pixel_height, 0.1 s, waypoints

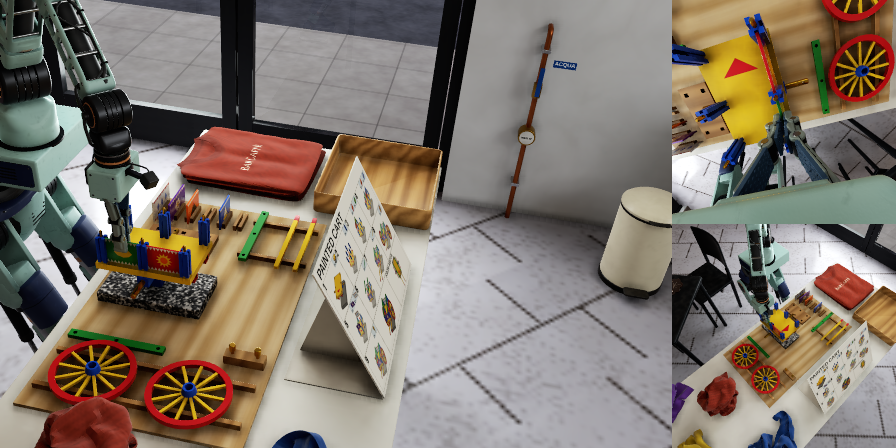R -355 898 1196, 0 100 0, -20 0 -98, 3. Base. Camera 1070, 4 57 82, 100 -7 0

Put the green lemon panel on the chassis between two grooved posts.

R121240172500500500515 B500500500
